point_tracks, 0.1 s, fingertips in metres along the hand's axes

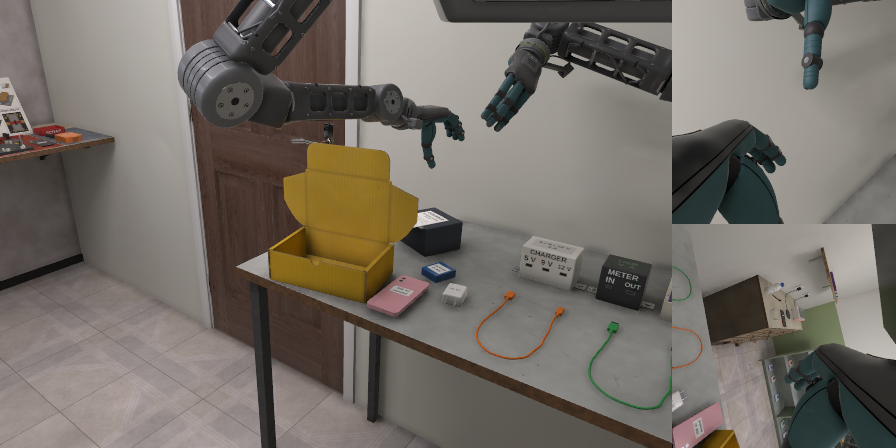R 305 -202 990, -58 73 35, -16 31 -94, 96, tips 15 -12 123, 21 106 124, 4 106 125, -13 107 122. L 242 -167 1133, 40 69 61, -68 67 -30, 82, tips 15 1 124, 21 -96 126, 4 -95 125, -12 -96 122. Base. Camera 539, 0 -93 -37
0: (536.9, 66.8, 0.948)
1: (488.8, 115.3, 1.044)
2: (496.3, 122.7, 0.936)
3 thumb: (0.015, -0.012, 0.123)
4 index: (0.021, 0.106, 0.124)
5 middle: (0.004, 0.106, 0.125)
6 ring: (-0.013, 0.107, 0.122)
10: (428.5, 103.1, 1.060)
11: (429.8, 162.4, 1.118)
12: (458.1, 133.9, 1.148)
13 thumb: (0.015, 0.001, 0.124)
14 index: (0.021, -0.096, 0.126)
15 middle: (0.004, -0.095, 0.125)
16 ring: (-0.012, -0.096, 0.122)
base: (0.000, 0.000, 0.000)

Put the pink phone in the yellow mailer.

0: (536.7, 66.7, 0.948)
1: (488.6, 115.2, 1.044)
2: (496.0, 122.6, 0.936)
10: (428.3, 103.1, 1.060)
11: (429.5, 162.3, 1.118)
12: (457.9, 133.9, 1.149)
14 index: (0.021, -0.096, 0.125)
16 ring: (-0.013, -0.096, 0.122)
base: (-0.009, -0.015, 0.050)
